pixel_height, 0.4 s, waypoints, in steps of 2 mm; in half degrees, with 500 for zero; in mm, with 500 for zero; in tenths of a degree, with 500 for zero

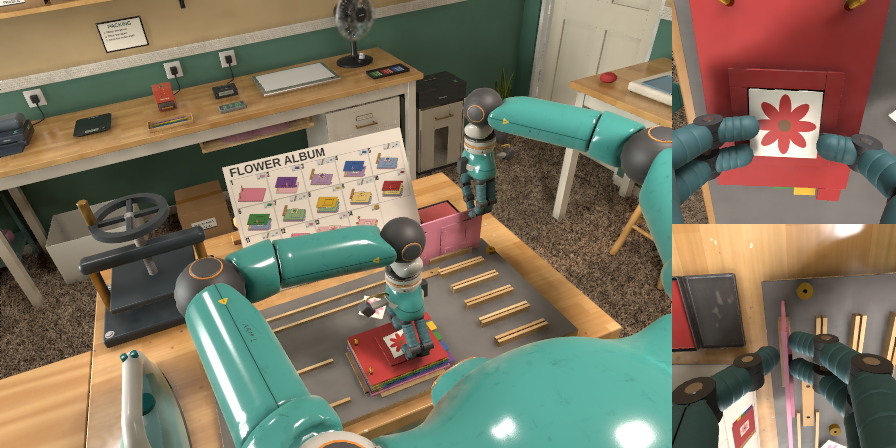R 244 621 876, 0 100 1, 34 1 -94, 7, tips 0 -12 145, 12 11 147, -12 11 147. L 59 705 588, 1 100 -1, -33 1 95, 40, tips 0 31 129, 12 -24 130, -12 -29 131. Base. Camera 1638, -6 59 81, 100 10 0

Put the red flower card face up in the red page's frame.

R473206508500500500493t500510496i500490497m500490497 L404340466500501500486t500497499i500500500m500505498 B500500500
